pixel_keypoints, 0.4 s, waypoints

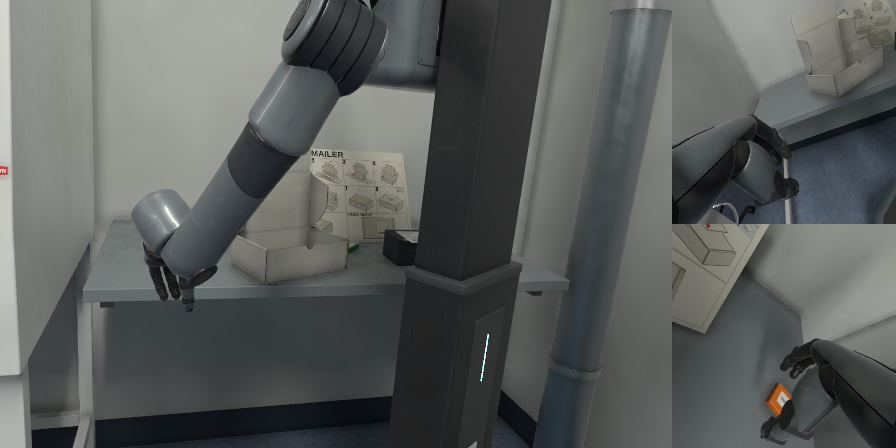R 378 -2 1647, 13 98 13, 18 -15 97, 72, tips 17 3 124, 28 91 124, 6 91 125, -17 91 121. L -255 121 931, 5 88 47, 46 40 -80, 28, tips 16 -25 124, 25 -68 125, 6 -69 125, -15 -69 121. Base. Camera 1224, 8 -97 -22

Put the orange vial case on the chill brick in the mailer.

R642446511646509510647500513t500500500i500500500m500500500r500500500 L336513500353615502346596498t500500500i500500500r500501500
